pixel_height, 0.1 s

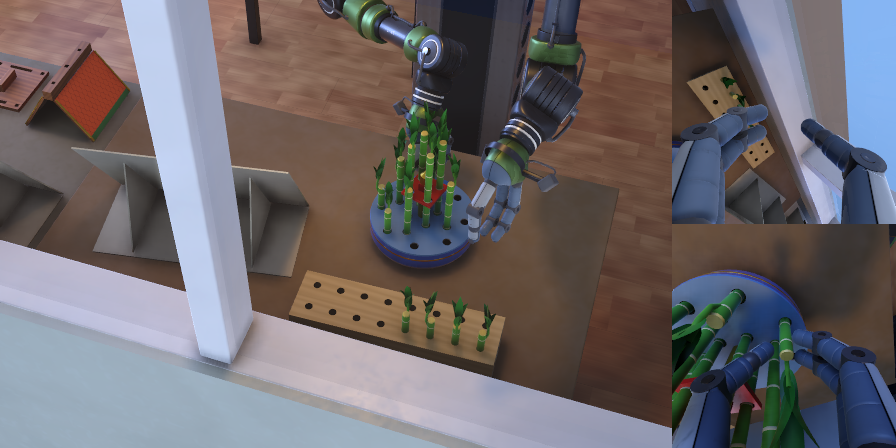R 166 1483 1420, 15 98 -13, 69 -1 72, 20, tips 0 -19 146, 12 18 146, -12 18 147. L 210 1214 1016, -28 84 -47, -61 -53 -59, 34, tips 0 26 145, 12 -24 146, -12 -25 147. Base. Camera 1602, -1 76 65, 100 2 0

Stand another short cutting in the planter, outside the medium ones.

R429161126500500500509t500492500i500508500m500508500 L483234382502501499499t500500500i500500500m500500500 B500500500
